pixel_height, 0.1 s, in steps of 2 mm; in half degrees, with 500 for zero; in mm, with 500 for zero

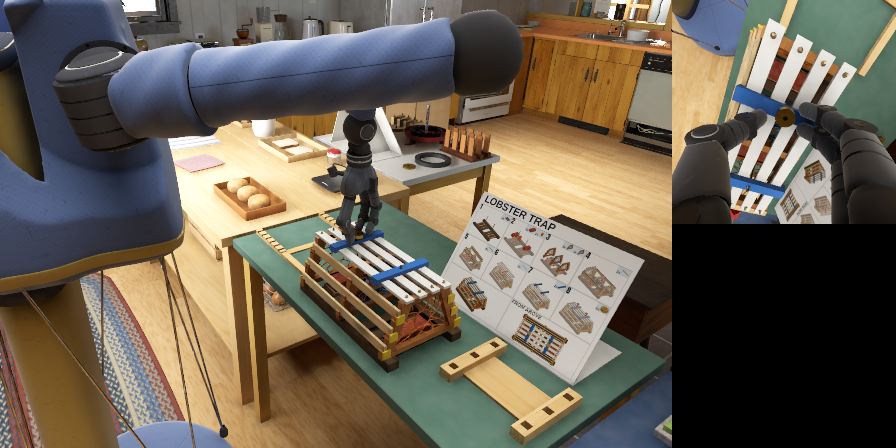R 63 594 1143, 2 100 3, 58 -3 81, 40, tips 0 -34 177, 15 29 178, -15 28 178. Camera 1575, 1 45 89, 100 -1 0

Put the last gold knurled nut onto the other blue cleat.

R357228491500500500496t500504499i500500499m500501500
